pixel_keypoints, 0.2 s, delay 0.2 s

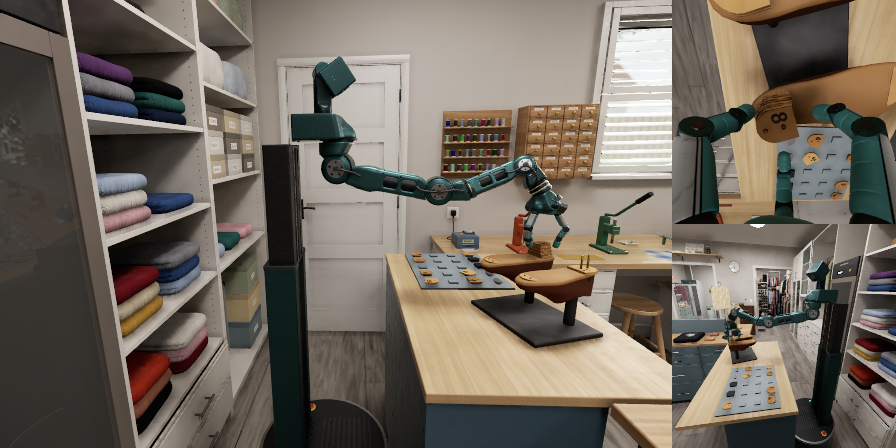R 642 55 1095, -2 98 19, -87 -12 48, 76, tips 0 -47 153, 40 23 152, -40 23 152. Base. Camera 1433, -2 -98 -21

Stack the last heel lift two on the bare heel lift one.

R693455526709513523671508525t500500500i500500500m500500500 B500500500
